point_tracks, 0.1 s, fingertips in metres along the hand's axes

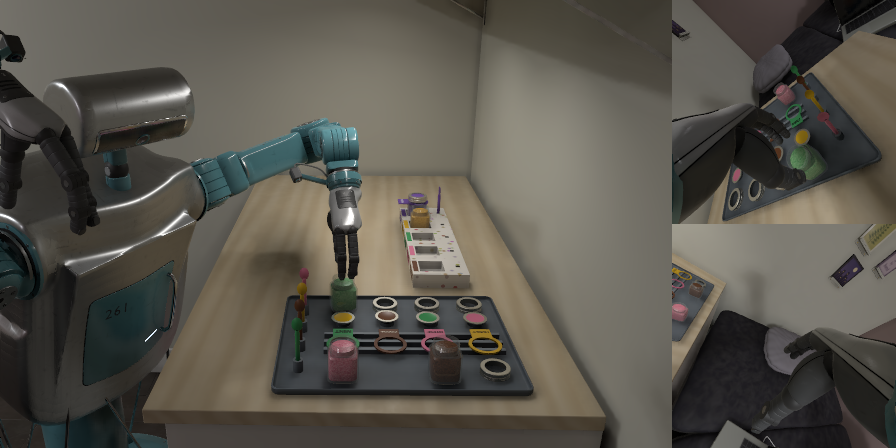R -292 -17 626, 0 93 36, 88 17 -45, 96, tips 15 -12 123, 21 106 124, 4 106 125. L 12 73 1139, 0 94 35, -19 -35 92, 53, tips 15 -13 125, 24 -81 125, 6 -81 125. Base. Camera 566, 0 -93 -36
0: (22.6, 84.8, 0.583)
1: (7.0, 197.2, 0.652)
2: (84.4, 215.4, 0.600)
3 thumb: (0.015, -0.012, 0.123)
4 index: (0.021, 0.106, 0.124)
5 middle: (0.004, 0.106, 0.125)
10: (341.7, 201.0, 1.097)
11: (337.8, 255.3, 1.173)
12: (345.9, 271.6, 1.106)
13 thumb: (0.015, -0.013, 0.125)
14 index: (0.024, -0.081, 0.125)
15 middle: (0.006, -0.081, 0.125)
base: (0.000, 0.000, 0.000)

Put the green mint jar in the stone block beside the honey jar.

10: (342.3, 206.5, 1.099)
11: (338.5, 260.4, 1.176)
12: (346.3, 277.0, 1.108)
14 index: (0.024, -0.080, 0.126)
